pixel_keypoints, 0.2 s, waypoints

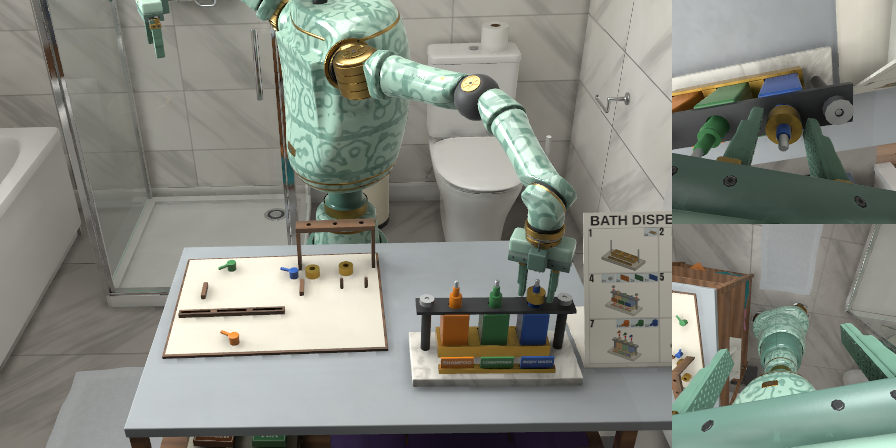R -444 -440 1863, 4 85 53, -36 -48 80, 110. L 379 128 1428, 4 85 53, 90 20 -38, 42. Base. Camera 1032, -3 -85 -53

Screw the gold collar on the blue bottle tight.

R312159500325244500316221500 L705520500710602503686596497 B500500500
